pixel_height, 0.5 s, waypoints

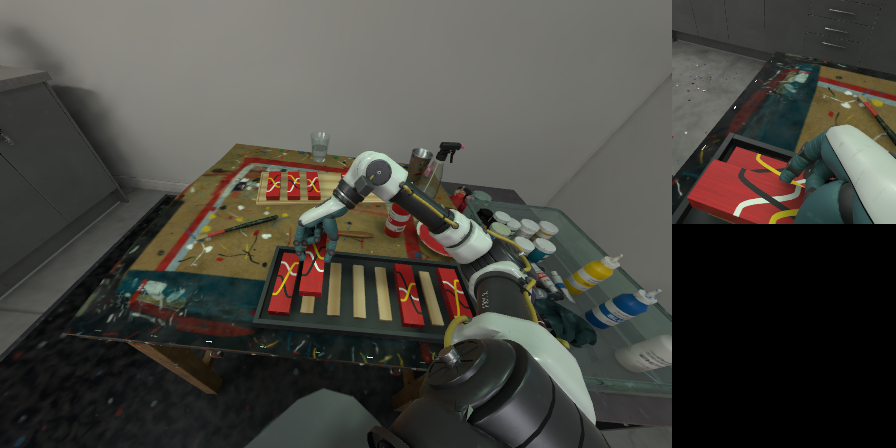R -9 403 310, 1 87 -50, -100 4 5, 25, tips 15 19 124, 15 73 125, 6 45 63, -10 43 56, -22 42 51. Base. Head -39 37. Camera 510, 7 69 72, 100 -10 0

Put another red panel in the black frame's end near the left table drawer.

R311271063496500504485t501518497i502481496m500500500r500499500l500500500 B500500500
